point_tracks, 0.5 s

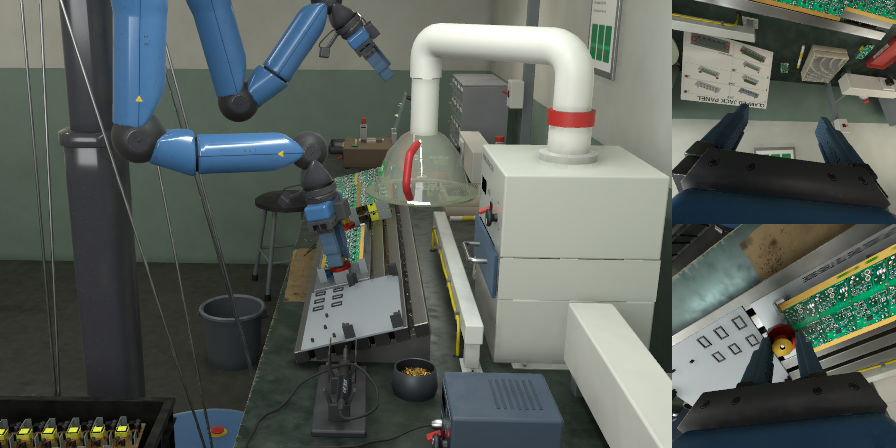R 5 66 1597, 26 93 25, 32 -33 89, 33. L 121 -380 1951, 64 68 34, -2 -43 90, 94. Base. Camera 608, 0 -96 -28
0: (321.7, 199.6, 1.566)
1: (333.4, 260.7, 1.573)
2: (341.8, 250.9, 1.620)
10: (353.4, 30.7, 1.909)
11: (382.7, 62.5, 2.002)
12: (386.4, 74.4, 1.899)
base: (0.000, 0.000, 0.000)

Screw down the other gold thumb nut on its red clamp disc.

0: (321.8, 199.6, 1.566)
1: (346.3, 256.6, 1.576)
2: (329.4, 254.9, 1.617)
